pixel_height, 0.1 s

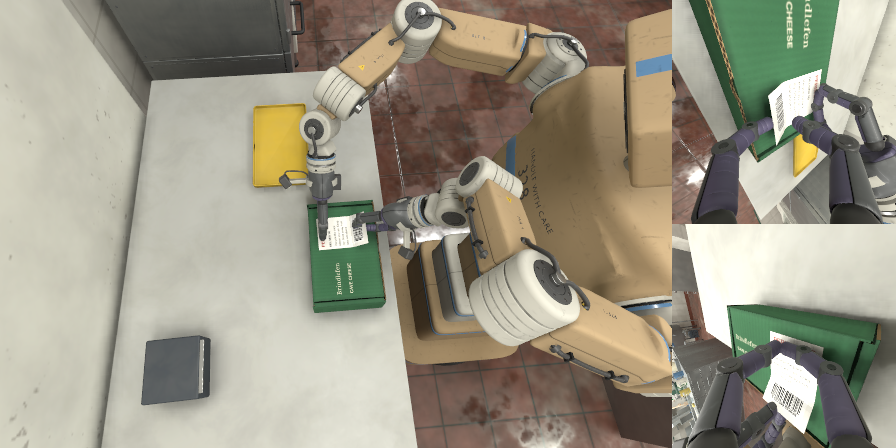R -25 772 295, 0 76 -64, -8 64 76, 0, tips 0 -10 146, 0 2 144. L 66 756 304, -62 77 13, -78 -62 -6, 21, tips 0 18 146, 0 -20 147. Base. Camera 867, 1 93 38, 100 -1 0

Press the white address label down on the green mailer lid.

R321231089499500500500t500502498i500505502 L368224112500501499502t500501500i500498499 B500500500
